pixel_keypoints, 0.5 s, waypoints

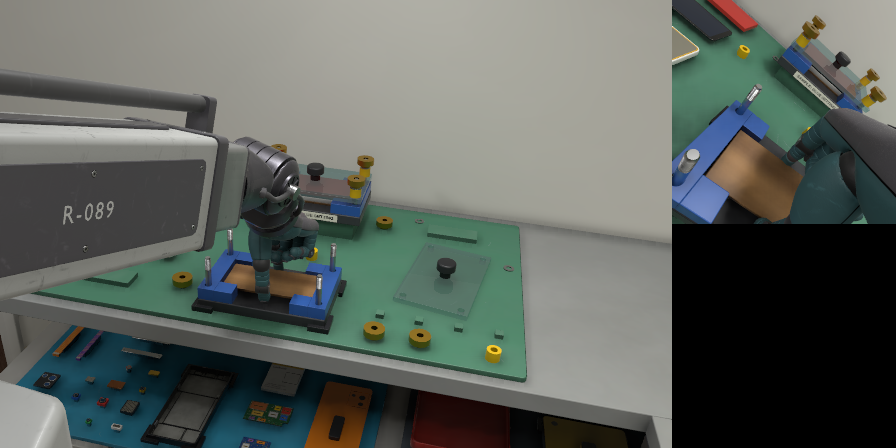R -86 72 908, -6 88 47, 21 -45 87, 31, tips 14 10 122, 15 79 123, 7 33 75, -8 29 68, -17 31 61. Base. Camera 536, 5 -88 -47

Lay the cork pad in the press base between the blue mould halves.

R438461500429595498441563502t500497500i500503500m500500500r500500499l500500501
